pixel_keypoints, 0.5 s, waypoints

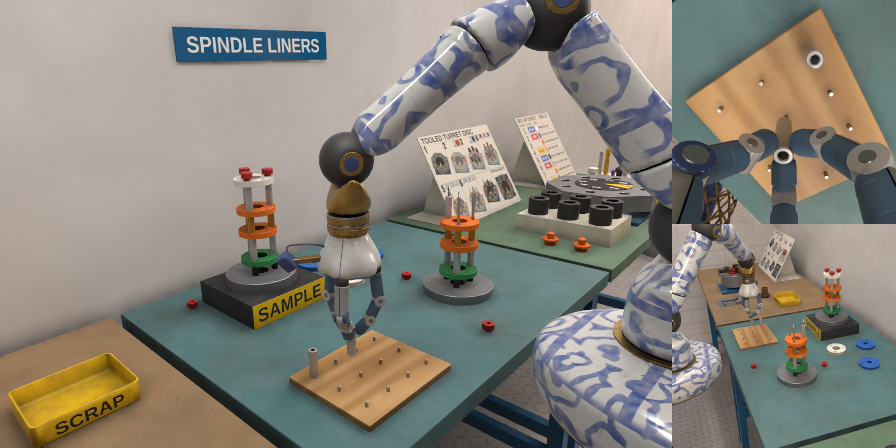R 22 153 746, 3 95 29, 30 -29 91, 10, tips 0 -13 146, 11 6 146, -10 6 146. Base. Camera 1289, -4 -96 -29

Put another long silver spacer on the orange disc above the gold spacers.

R571406635569513635571508621t500504498i495497498m505497497 B500500500
